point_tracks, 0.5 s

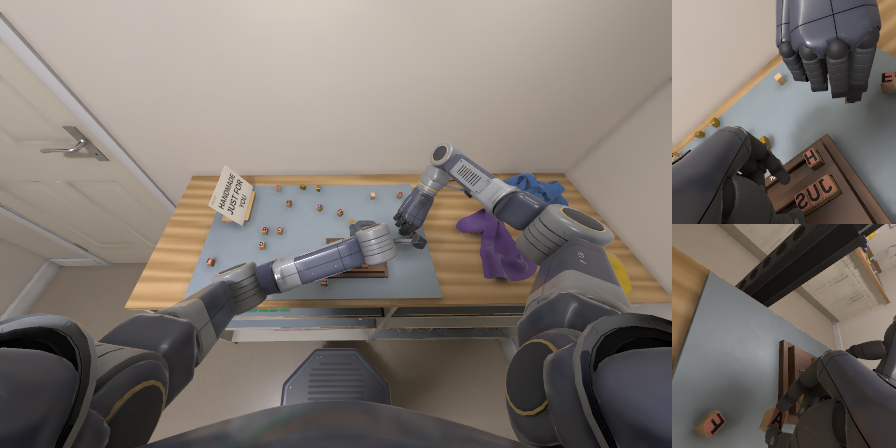R 215 14 710, -22 47 86, -42 74 -52, 6, tips 15 31 124, 15 61 125, 6 43 71, -10 40 63, -21 39 57. L 92 70 672, -1 59 80, 0 80 -59, 16, tips 15 -25 124, 15 -67 125, 6 -45 64, -10 -42 57, -22 -41 52. Base. Head 0 54. Camera 663, 0 -58 -82
0: (424.0, 207.4, 0.607)
1: (404.0, 224.3, 0.717)
2: (401.7, 230.6, 0.703)
3: (0.015, 0.031, 0.124)
4: (0.015, 0.061, 0.125)
5: (0.006, 0.043, 0.071)
6: (-0.010, 0.040, 0.063)
7: (-0.021, 0.039, 0.057)
10: (371.3, 222.4, 0.575)
11: (366.2, 251.5, 0.661)
12: (365.3, 241.2, 0.682)
13: (0.015, -0.025, 0.124)
14: (0.015, -0.067, 0.125)
15: (0.006, -0.045, 0.064)
16: (-0.010, -0.042, 0.057)
17: (-0.022, -0.041, 0.052)
base: (0.000, 0.000, 0.000)
head: (-0.001, 0.951)

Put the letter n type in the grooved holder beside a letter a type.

0: (413.7, 211.2, 0.578)
1: (399.1, 225.3, 0.692)
2: (393.6, 227.4, 0.687)
3: (0.016, 0.041, 0.121)
4: (0.017, 0.051, 0.122)
5: (0.006, 0.044, 0.066)
6: (-0.010, 0.040, 0.058)
7: (-0.021, 0.040, 0.053)
10: (334.1, 197.3, 0.609)
11: (333.4, 228.1, 0.695)
12: (334.4, 218.8, 0.716)
14: (0.014, -0.068, 0.125)
15: (0.006, -0.044, 0.070)
16: (-0.010, -0.041, 0.063)
17: (-0.021, -0.040, 0.058)
head: (-0.002, 0.950)
